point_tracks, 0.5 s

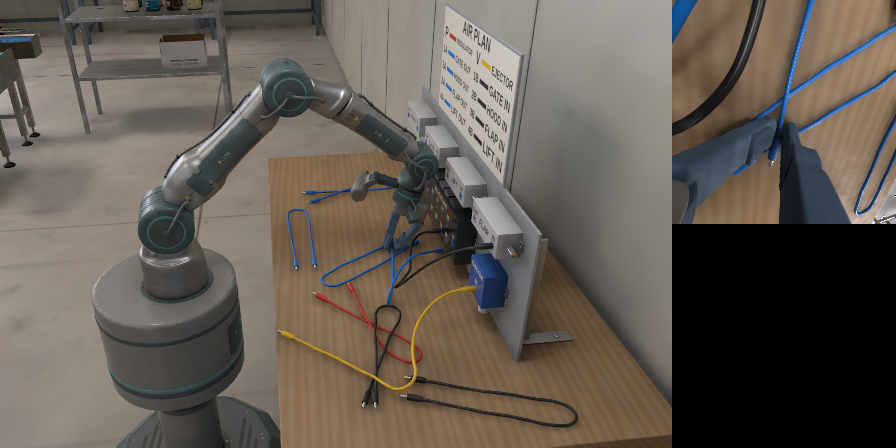R 139 53 1598, -26 82 50, -96 -27 -5, 12. Base. Camera 1663, -1 -87 -50
0: (402.8, 204.6, 1.537)
1: (394.2, 244.9, 1.599)
2: (382.6, 241.6, 1.597)
base: (0.000, 0.000, 0.000)

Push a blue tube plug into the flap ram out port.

0: (402.8, 206.5, 1.540)
1: (393.1, 246.4, 1.601)
2: (383.7, 243.7, 1.600)
